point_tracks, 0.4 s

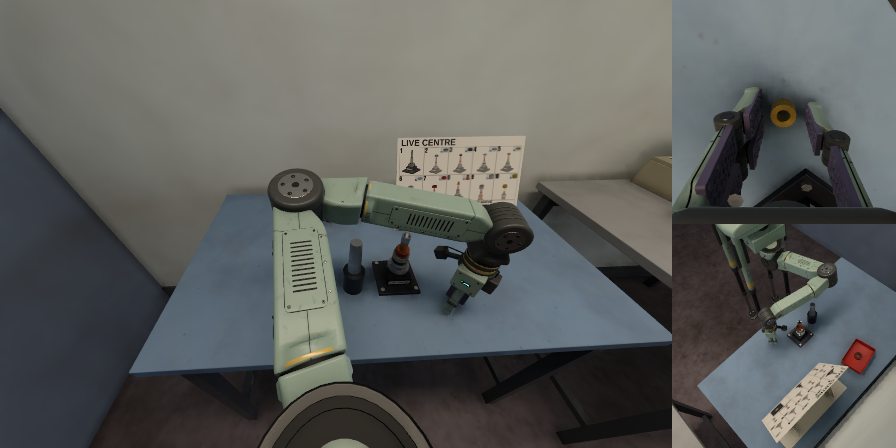R 289 191 553, 0 75 66, -70 47 -54, 37. Base. Camera 1329, 0 -75 -66
0: (472.1, 270.6, 0.473)
1: (457.0, 292.9, 0.568)
2: (447.4, 308.0, 0.537)
base: (0.000, 0.000, 0.000)

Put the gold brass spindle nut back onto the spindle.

0: (471.9, 270.9, 0.474)
1: (453.9, 297.7, 0.559)
2: (450.4, 303.2, 0.548)
